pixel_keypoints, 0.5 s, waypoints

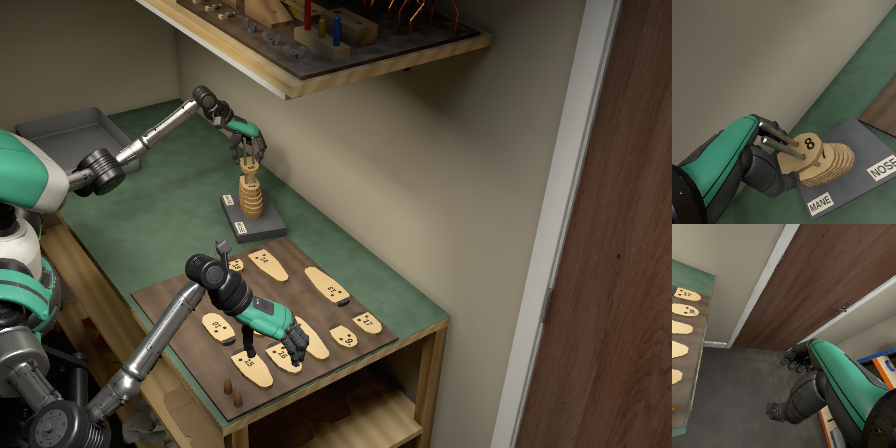R -113 229 1394, -2 83 56, 100 -1 6, 61, tips 15 9 124, 21 85 126, 4 85 125, -12 86 122, -28 88 109. L -246 -183 2173, -2 82 58, -95 16 -25, 38, tips 16 -18 124, 24 -73 125, 7 -69 125, -11 -43 56, -22 -42 51. Base. Camera 1248, 3 -83 -56

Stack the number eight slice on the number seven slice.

R435611500413688500460687500t500499500i500500500m500500500r500500500l500500500 L411369513405426514420423512t502482497i499511498m500508498r500500500l500500500 B500500500
